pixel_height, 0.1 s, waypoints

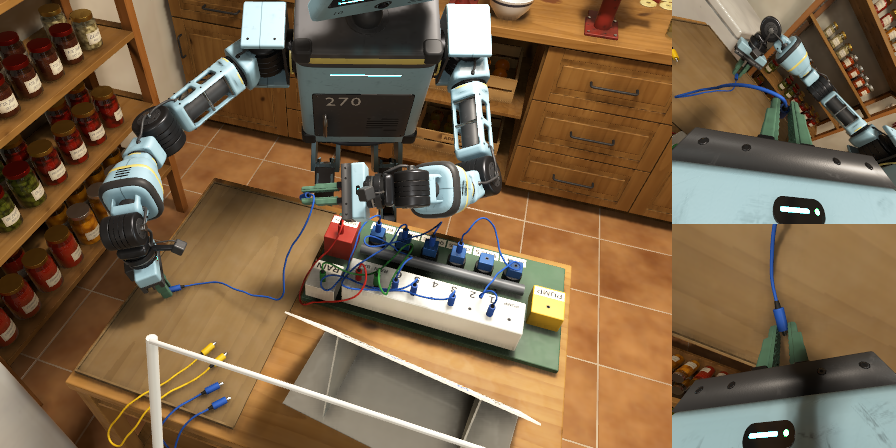R -378 1003 728, 17 99 5, 32 -1 -95, 13. L -50 765 788, -97 20 12, -2 -58 82, 13. Base. Camera 1023, 1 73 68, 100 -1 0

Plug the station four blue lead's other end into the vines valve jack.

R165289018500500500488 L307195258500500500488 B500500500
